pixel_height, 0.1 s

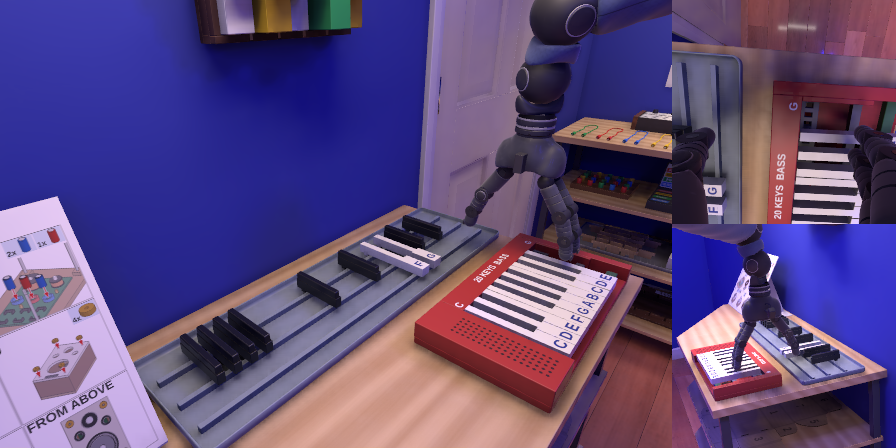R 320 361 709, 0 100 0, 73 0 -68, 152, tips 0 -92 176, 15 91 178, -15 89 179. Base. Camera 438, -1 43 90, 100 3 0

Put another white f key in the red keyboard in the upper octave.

R493231079500499501500t500500500i500500500m500500500 B500500500
